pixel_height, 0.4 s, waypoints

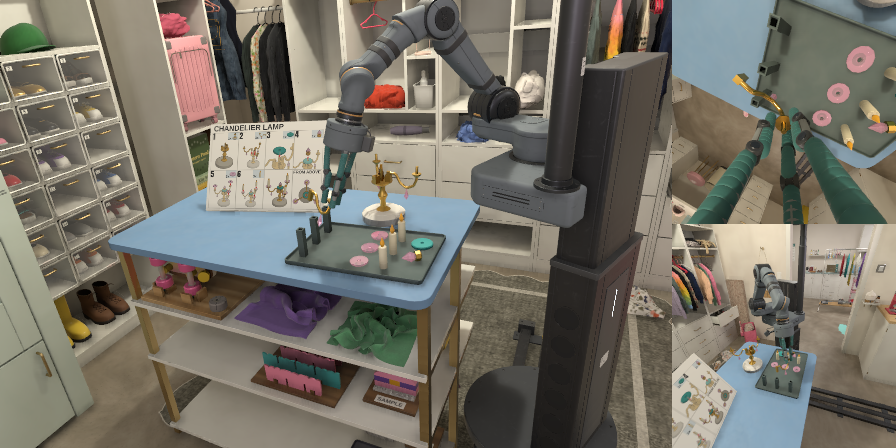R -51 443 1117, -28 96 -7, 75 26 61, 24. Base. Camera 599, -4 41 91, 100 9 0

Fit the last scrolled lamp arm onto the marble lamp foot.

R335187173475557508476 B500500500
